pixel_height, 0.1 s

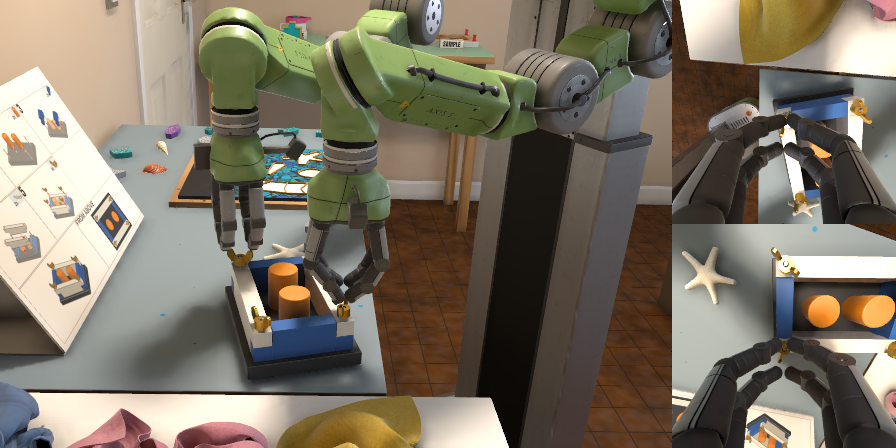R -118 399 845, 0 100 0, 31 0 -95, 4, tips 19 -9 146, 18 11 146, -18 8 145, -18 -10 146. L 24 399 724, 1 100 0, -100 1 -8, 0, tips 19 10 146, 18 -5 144, -18 -8 145, -18 8 145. Base. Camera 500, 1 40 91, 100 -3 0

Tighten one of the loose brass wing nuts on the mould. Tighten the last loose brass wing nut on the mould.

R237238100500437500503t500498500i500500500m500502501r500499501 L344284101499437500506t499501500i500494502m500497501r500502500 B500500500
